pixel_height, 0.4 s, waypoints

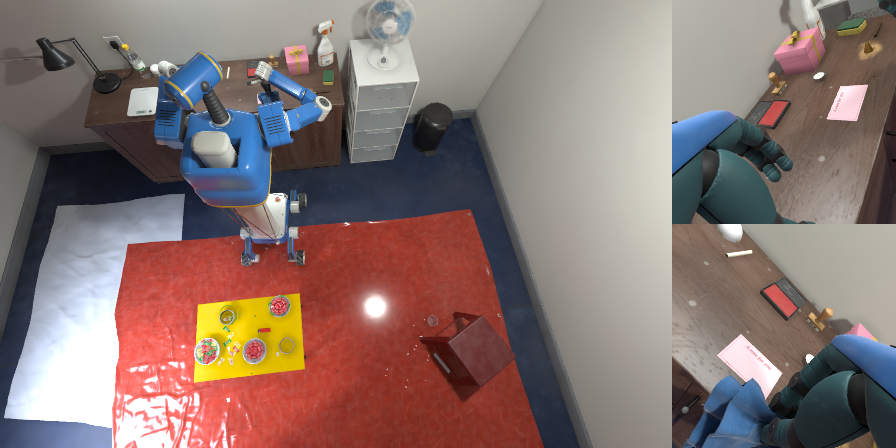R -380 1293 1271, 2 99 -14, -18 14 97, 0, tips 13 34 125, 21 48 125, 3 50 126. L -720 1278 1277, 18 98 -10, -49 0 -87, 52, tips 15 -13 124, 21 -80 125, 4 -80 125. Base. Camera 1821, 0 94 35, 100 0 0

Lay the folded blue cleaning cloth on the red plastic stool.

R267092528t507541479i497475486m502486492 L205089543500500500501t500500500i500500501m500500500 B479385403
